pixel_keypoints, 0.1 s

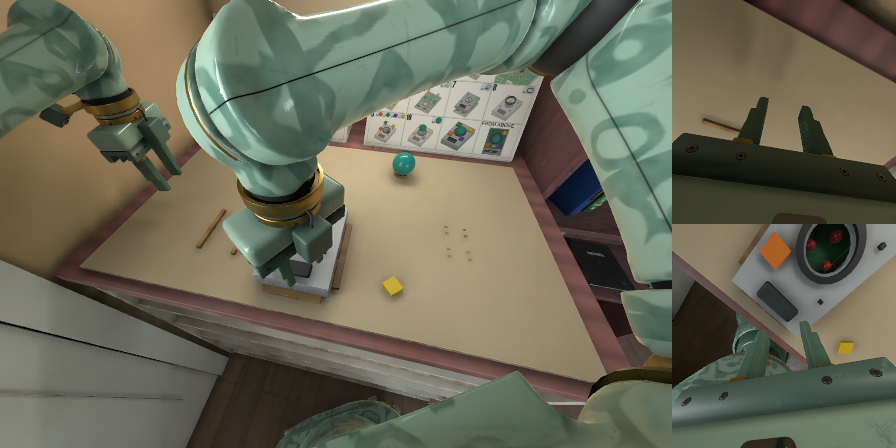R -46 54 301, 0 62 78, 71 -55 44, 38. L -335 -94 447, 1 63 78, 2 -78 63, 38. Base. Head -16 51. Camera 363, 0 -63 -78

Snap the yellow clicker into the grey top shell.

R461488488458601483485551499 L288339500339415500325443500 B500500500
